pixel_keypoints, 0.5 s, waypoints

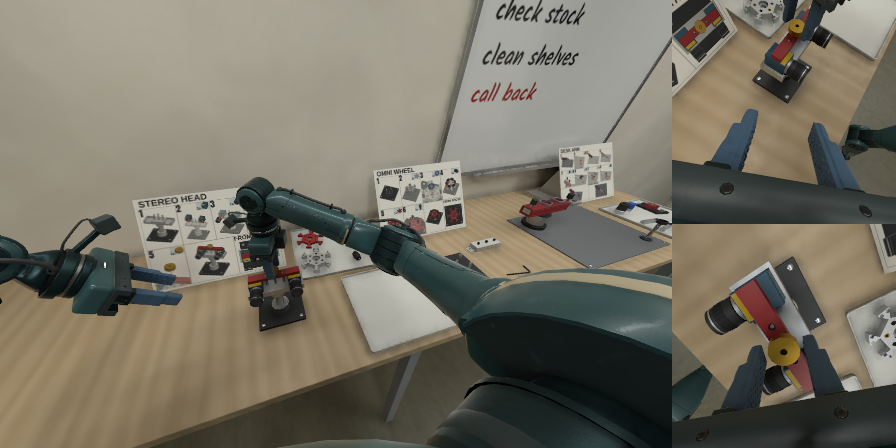R -163 113 577, 0 83 56, 0 -56 83, 37. L -318 124 430, 51 38 77, 64 44 -63, 50. Base. Camera 594, 0 -83 -56

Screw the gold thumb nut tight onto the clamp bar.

R442477349457560354443531382 L249577498 B500500500
